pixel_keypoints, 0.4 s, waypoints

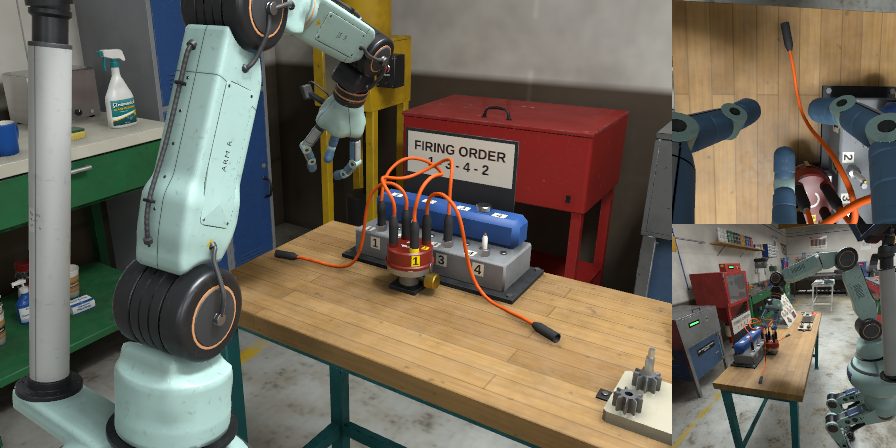R -18 -115 1258, -27 73 63, 89 -6 45, 41, tips 0 -28 147, 25 15 147, -24 14 146. Base. Camera 1392, -2 -93 -36

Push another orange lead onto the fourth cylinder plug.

R490383574453442572480458561t500500500i501500500m500500500
